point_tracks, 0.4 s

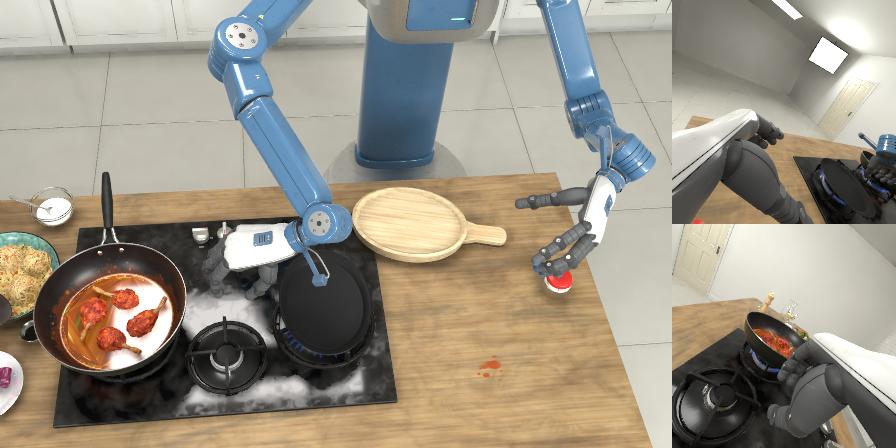R -217 143 1655, -35 62 70, -94 -19 -30, 47, tips 21 32 176, 30 100 178, 6 100 178, -18 101 173, -39 104 155. L 418 16 1647, -90 32 28, -7 -75 66, 136, tips 21 15 175, 30 -148 177, 6 -149 178, -18 -150 173, -40 -147 146. Camera 1549, 3 -60 -80
0: (249.1, 256.5, 1.571)
1: (248.9, 292.1, 1.665)
2: (218.6, 286.8, 1.645)
3: (0.021, 0.032, 0.176)
4: (0.030, 0.100, 0.178)
5: (0.006, 0.100, 0.178)
6: (-0.018, 0.101, 0.173)
7: (-0.039, 0.104, 0.155)
10: (586.4, 212.0, 1.614)
11: (522.2, 203.6, 1.698)
12: (539.3, 259.0, 1.596)
13: (0.021, 0.015, 0.175)
14: (0.030, -0.148, 0.177)
15: (0.006, -0.149, 0.178)
16: (-0.018, -0.150, 0.173)
17: (-0.040, -0.147, 0.146)

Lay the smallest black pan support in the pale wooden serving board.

0: (249.3, 266.5, 1.575)
1: (248.2, 301.9, 1.668)
2: (218.2, 296.6, 1.647)
4: (0.030, 0.099, 0.178)
5: (0.006, 0.101, 0.178)
7: (-0.039, 0.105, 0.155)
10: (586.4, 211.9, 1.614)
11: (522.1, 203.4, 1.698)
12: (539.2, 258.8, 1.595)
